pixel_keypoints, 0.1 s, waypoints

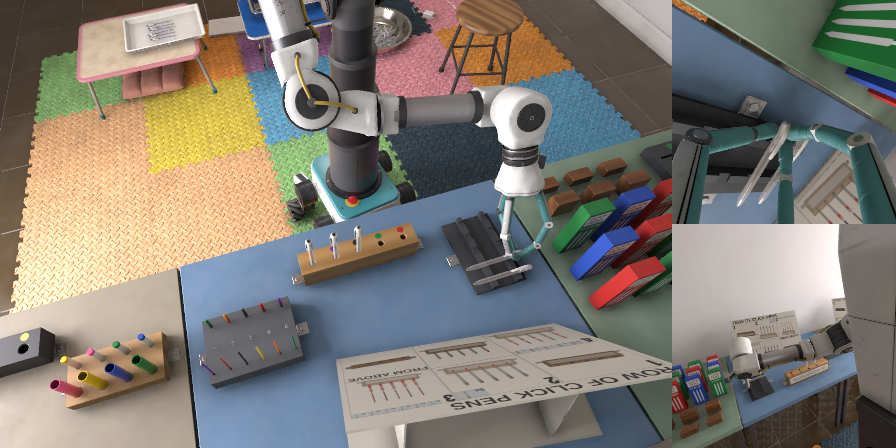R 370 60 854, 18 87 47, 22 43 -88, 5, tips 0 -13 199, 6 5 198, -4 5 198. Camera 1556, -4 -54 -84

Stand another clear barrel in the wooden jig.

R684444453680523453686530459t500509497i496495498m506494497
